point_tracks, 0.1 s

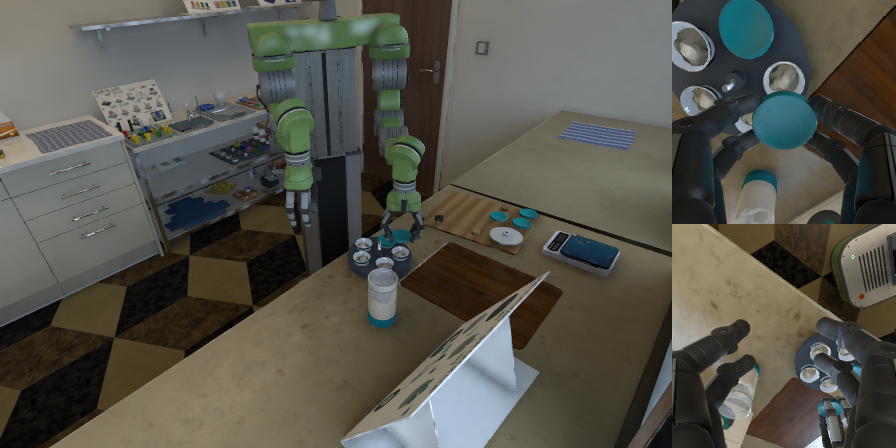R -83 -24 1022, 5 84 54, 16 -54 82, 57, tips 18 -37 146, 18 36 147, -18 36 147, -18 -36 147. L 191 31 1137, 4 84 54, 99 4 -14, 42, tips 19 29 146, 18 -28 146, -18 -29 146, -18 30 146. Base. Camera 759, -5 -84 -54
0: (298.6, 171.9, 0.956)
1: (299.7, 221.6, 0.990)
2: (306.3, 206.2, 1.053)
3: (0.018, -0.037, 0.146)
4: (0.018, 0.036, 0.147)
5: (-0.018, 0.036, 0.147)
6: (-0.018, -0.036, 0.147)
10: (402.8, 197.3, 1.073)
11: (411.5, 233.9, 1.133)
12: (390.1, 233.1, 1.142)
13: (0.019, 0.029, 0.146)
14: (0.018, -0.028, 0.146)
15: (-0.018, -0.029, 0.146)
16: (-0.018, 0.030, 0.146)
base: (0.000, 0.000, 0.000)

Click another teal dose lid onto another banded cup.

0: (298.5, 172.0, 0.956)
1: (299.6, 221.7, 0.990)
2: (306.2, 206.3, 1.053)
5: (-0.018, 0.037, 0.147)
10: (402.7, 198.3, 1.076)
11: (408.8, 234.7, 1.137)
12: (392.6, 234.1, 1.143)
13: (0.019, 0.012, 0.141)
14: (0.019, -0.004, 0.138)
15: (-0.017, -0.003, 0.137)
16: (-0.017, 0.005, 0.138)
